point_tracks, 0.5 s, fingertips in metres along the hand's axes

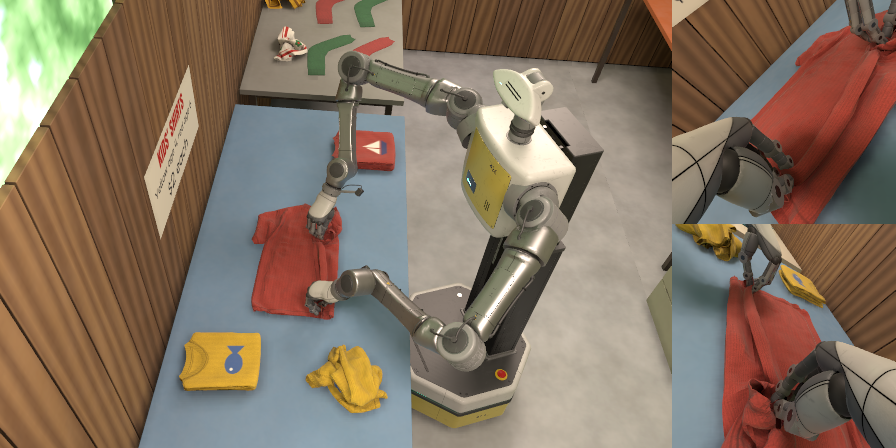R -48 29 2067, -4 67 74, -62 57 -55, 0, tips 20 55 130, 26 65 137, 6 58 134, -11 56 132. L -44 255 1872, -4 67 74, 92 32 -24, 0, tips 20 -57 128, 28 -66 137, 5 -56 134, -11 -56 132. Base. Camera 1590, 4 -67 -74
0: (321.9, 207.3, 1.978)
1: (322.8, 229.8, 2.072)
2: (319.1, 233.2, 2.061)
3 thumb: (0.020, 0.055, 0.130)
4 index: (0.026, 0.065, 0.137)
5 middle: (0.006, 0.058, 0.134)
6 ring: (-0.011, 0.056, 0.132)
10: (321.8, 282.2, 1.784)
11: (323.8, 306.8, 1.870)
12: (317.9, 304.5, 1.875)
13 thumb: (0.020, -0.057, 0.128)
14 index: (0.028, -0.066, 0.137)
15 middle: (0.005, -0.056, 0.134)
16 ring: (-0.011, -0.056, 0.132)
base: (0.000, 0.000, 0.000)

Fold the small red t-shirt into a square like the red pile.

0: (321.9, 207.3, 1.978)
1: (326.3, 226.6, 2.083)
2: (315.6, 236.4, 2.051)
3 thumb: (0.014, 0.024, 0.134)
4 index: (0.025, 0.077, 0.135)
5 middle: (0.007, 0.077, 0.135)
6 ring: (-0.011, 0.077, 0.131)
10: (321.8, 282.3, 1.784)
11: (329.5, 309.1, 1.865)
12: (312.2, 302.4, 1.879)
13 thumb: (0.014, -0.024, 0.134)
14 index: (0.024, -0.078, 0.135)
15 middle: (0.006, -0.077, 0.136)
16 ring: (-0.011, -0.077, 0.131)
